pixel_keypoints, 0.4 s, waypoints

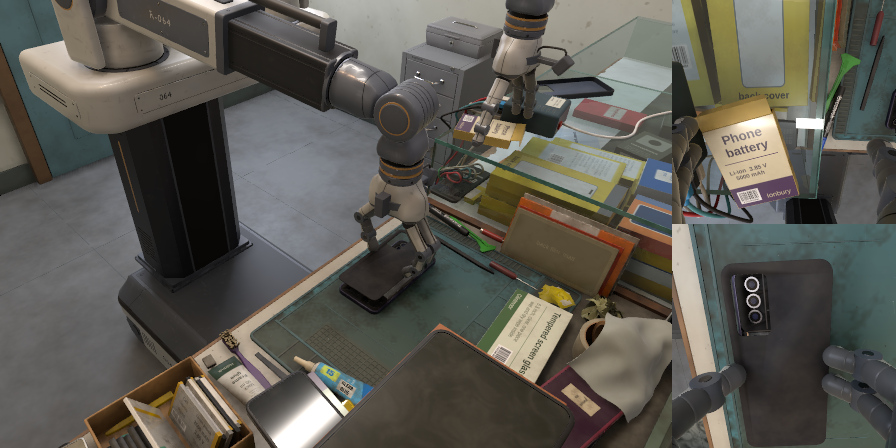R 87 50 794, -1 80 60, 74 41 -53, 57, tips 0 -37 139, 12 37 140, -12 37 140. L 280 -172 863, -1 79 62, -69 44 -58, 126, tips 0 75 145, 12 -74 147, -12 -74 147. Camera 572, 1 -79 -62

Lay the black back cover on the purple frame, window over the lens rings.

R562456505540538499572565510t500512497i500491498m500491498 L680242500641369500684327500
